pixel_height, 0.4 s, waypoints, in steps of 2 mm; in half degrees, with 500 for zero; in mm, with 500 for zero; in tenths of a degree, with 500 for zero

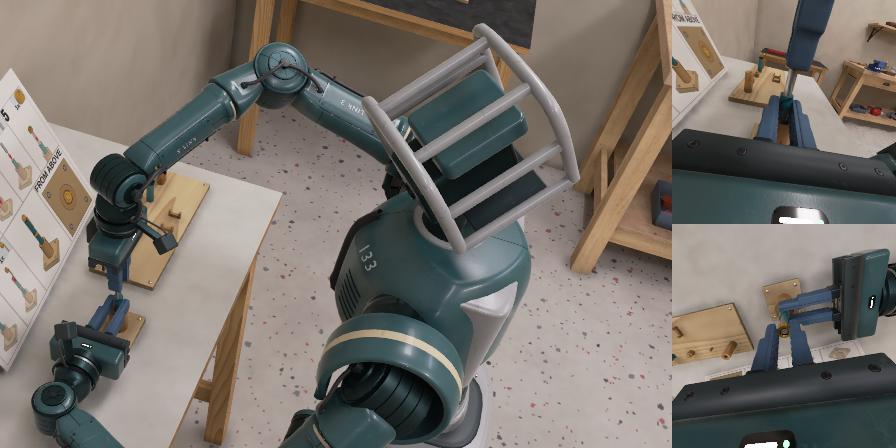R -157 1038 909, 1 100 1, -24 1 -97, 15. L -159 1098 903, 24 0 97, 97 -1 -24, 14. Base. Camera 2048, 13 68 72, 98 -18 0

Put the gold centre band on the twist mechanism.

R118283499500500500485 L116305475500500500486 B500500500
